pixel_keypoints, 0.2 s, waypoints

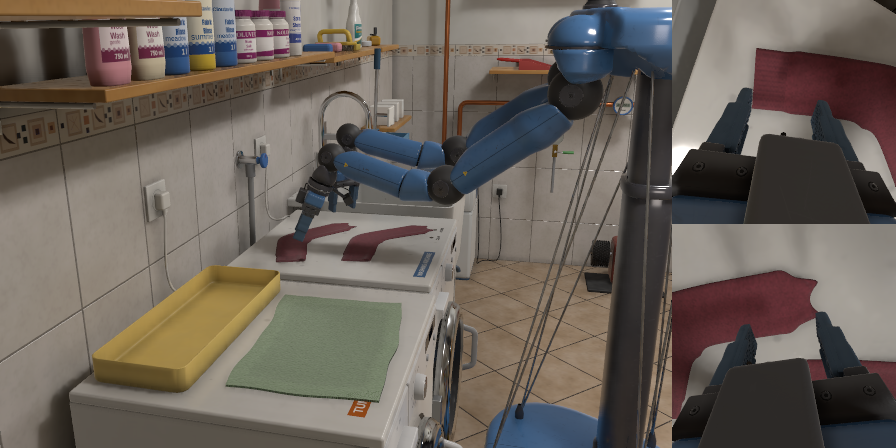R 19 -57 2097, -8 90 42, 81 -18 56, 64. L -98 21 1851, -39 88 27, 1 -29 96, 64. Base. Camera 1471, -2 -96 -29

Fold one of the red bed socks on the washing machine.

R508421502 L479456501463507501462521501 B500500500
